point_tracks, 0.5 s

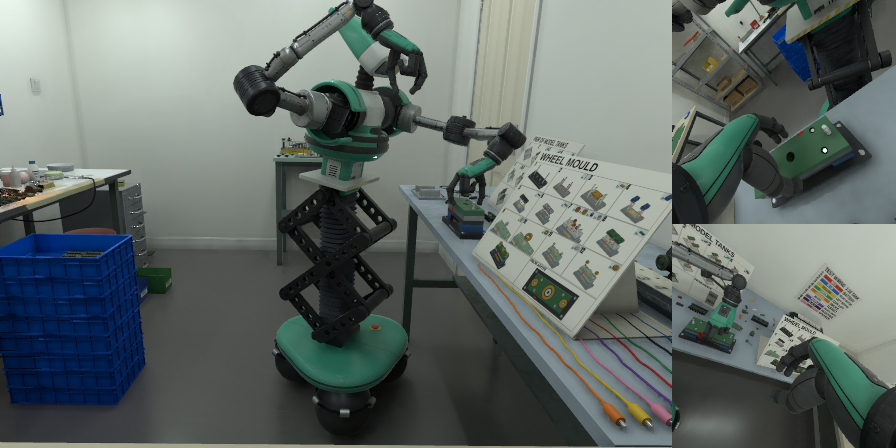R 168 -331 1088, -1 97 26, 97 7 -23, 24, tips 15 27 125, 23 66 126, 6 67 125, -10 40 66, -21 39 59. L 390 -70 1330, -3 96 26, 100 3 1, 64, tips 15 -7 125, 24 -86 126, 6 -86 126, -10 -41 66, -21 -40 59. Base. Camera 1164, 2 -97 -26
0: (406.0, 34.9, 1.057)
1: (394.6, 87.6, 1.093)
2: (412.6, 87.6, 1.083)
3: (0.015, 0.027, 0.125)
4: (0.023, 0.066, 0.126)
5: (0.006, 0.067, 0.125)
6: (-0.010, 0.040, 0.066)
7: (-0.021, 0.039, 0.059)
10: (469.8, 159.4, 1.299)
11: (479.3, 200.0, 1.331)
12: (451.2, 199.1, 1.330)
13: (0.015, -0.007, 0.125)
14: (0.024, -0.086, 0.126)
15: (0.006, -0.086, 0.126)
16: (-0.010, -0.041, 0.066)
17: (-0.021, -0.040, 0.059)
base: (0.000, 0.000, 0.000)

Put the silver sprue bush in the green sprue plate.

0: (405.9, 34.9, 1.057)
1: (394.5, 87.6, 1.093)
2: (412.6, 87.6, 1.083)
5: (0.006, 0.066, 0.125)
10: (473.4, 142.3, 1.345)
11: (478.0, 181.6, 1.380)
12: (460.2, 181.5, 1.370)
13: (0.015, -0.019, 0.125)
14: (0.024, -0.072, 0.126)
15: (0.006, -0.072, 0.126)
17: (-0.021, -0.040, 0.060)
